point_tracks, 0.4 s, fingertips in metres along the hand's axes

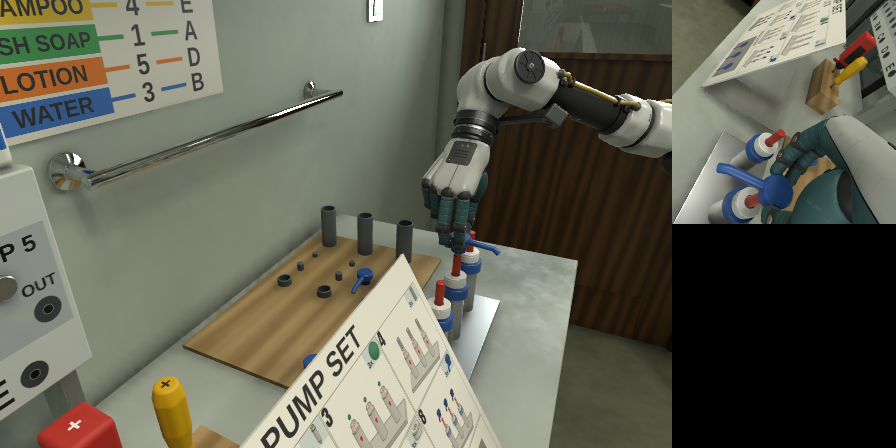R 182 17 695, 3 90 43, -57 37 -73, 24, tips 15 25 124, 23 65 125, 6 64 125, -10 43 56, -22 42 51. Base. Camera 515, -3 -90 -43
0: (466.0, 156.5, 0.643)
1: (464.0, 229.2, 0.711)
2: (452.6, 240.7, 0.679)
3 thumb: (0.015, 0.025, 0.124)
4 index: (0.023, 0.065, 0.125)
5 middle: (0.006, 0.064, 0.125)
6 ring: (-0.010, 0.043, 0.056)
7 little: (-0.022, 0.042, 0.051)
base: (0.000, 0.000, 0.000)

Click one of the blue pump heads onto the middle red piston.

0: (465.9, 162.7, 0.647)
1: (461.7, 236.2, 0.710)
2: (454.1, 244.0, 0.688)
3 thumb: (0.018, 0.047, 0.118)
4 index: (0.022, 0.054, 0.121)
5 middle: (0.005, 0.055, 0.121)
6 ring: (-0.010, 0.043, 0.055)
7 little: (-0.021, 0.042, 0.051)
